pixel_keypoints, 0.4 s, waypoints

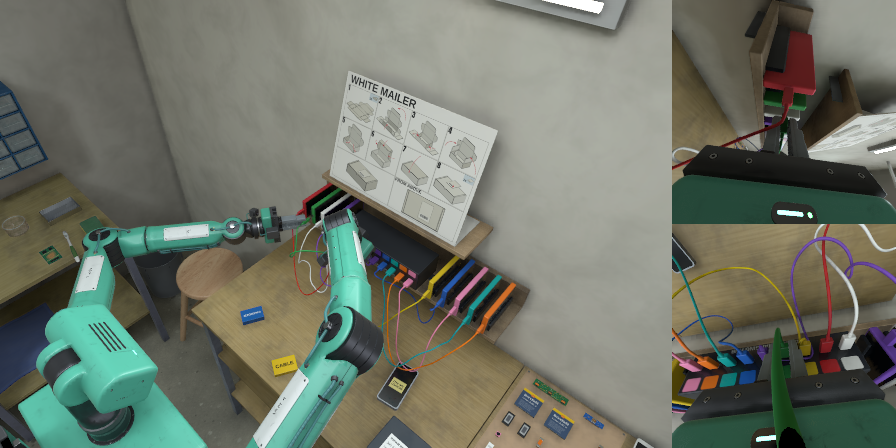R 78 92 1328, 32 42 85, -73 -46 50, 15. L -106 -10 1440, 98 -15 14, -1 -72 -70, 11. Base. Camera 1256, -1 -72 -69

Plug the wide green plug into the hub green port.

R516521505531547508525542503 L427502502465490504465497499 B500500500
